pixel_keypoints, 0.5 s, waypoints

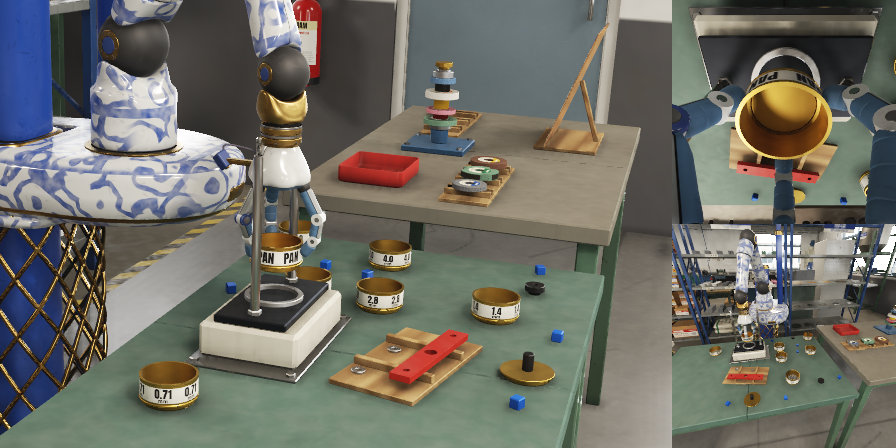R -87 28 1648, -5 96 28, 74 -15 66, 72, tips 0 -44 146, 38 22 147, -38 22 147. Base. Camera 1384, 4 -96 -28

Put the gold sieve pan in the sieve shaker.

R443442508420566510460552504t500513497i482490495m519491496 B500500500
